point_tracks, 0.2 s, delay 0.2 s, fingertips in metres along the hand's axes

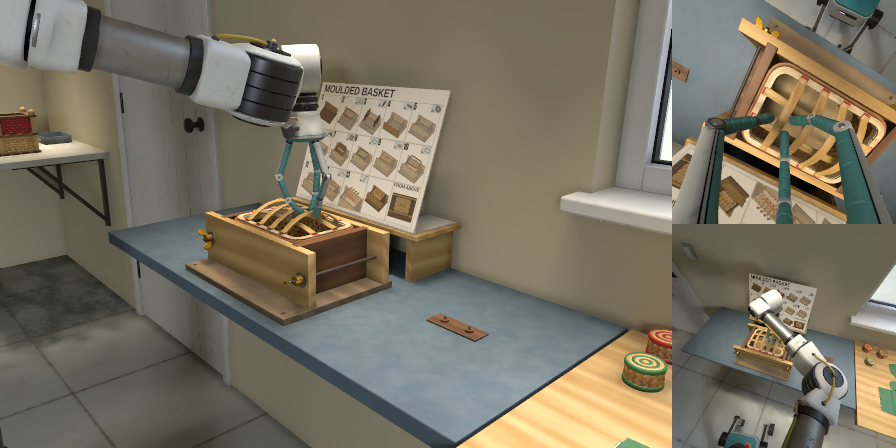R -56 -30 1222, 4 97 24, -64 -16 75, 24, tips 0 -23 200, 13 9 199, -13 9 199. Base. Camera 483, 0 -96 -28
0: (305.0, 151.0, 1.194)
1: (314.3, 210.3, 1.206)
2: (301.6, 207.3, 1.239)
3 thumb: (0.000, -0.023, 0.200)
4 index: (0.013, 0.009, 0.199)
5 middle: (-0.013, 0.009, 0.199)
base: (0.000, 0.000, 0.000)

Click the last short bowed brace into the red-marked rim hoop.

0: (305.0, 147.7, 1.192)
1: (314.9, 207.3, 1.203)
2: (301.1, 204.1, 1.238)
3 thumb: (0.000, -0.020, 0.200)
4 index: (0.017, 0.010, 0.199)
5 middle: (-0.017, 0.010, 0.200)
